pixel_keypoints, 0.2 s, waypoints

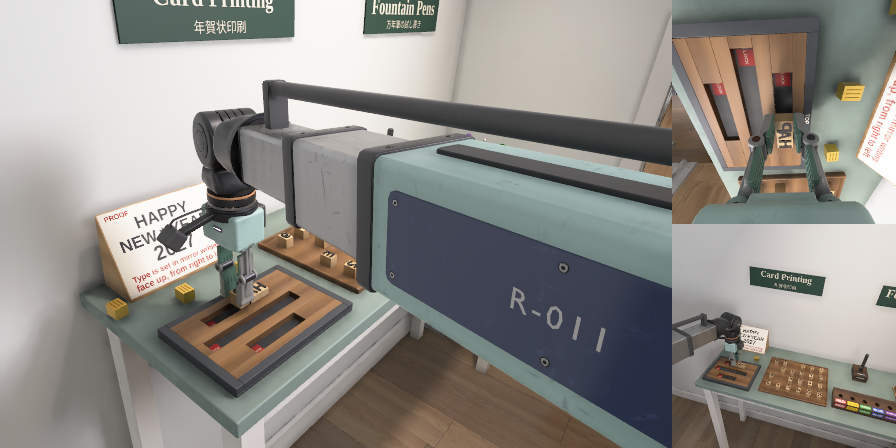R -146 96 667, -5 89 45, -78 -32 54, 23. Base. Camera 434, 5 -89 -44

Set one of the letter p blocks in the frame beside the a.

R399493511406605519397597500 B500500500
